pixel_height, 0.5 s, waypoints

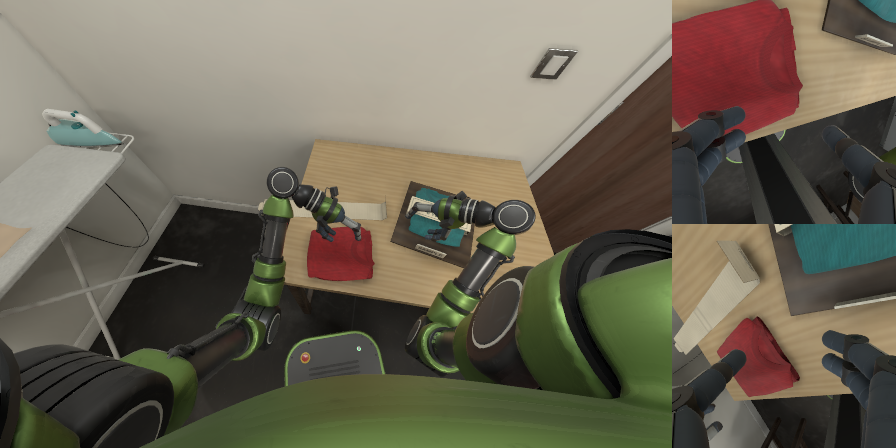R 256 598 362, -36 91 23, 76 42 -50, 69, tips 0 -44 145, 12 42 147, -12 43 146. L 23 599 325, 40 91 -13, 86 -42 -29, 70, tips 0 44 146, 12 -43 147, -12 -43 147. Base. Camera 766, 0 85 52, 100 0 0

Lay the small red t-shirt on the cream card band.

R419224169500500500501t500499500m500500500 L343235168500499500501t500500500i500499500m500500500 B510592535
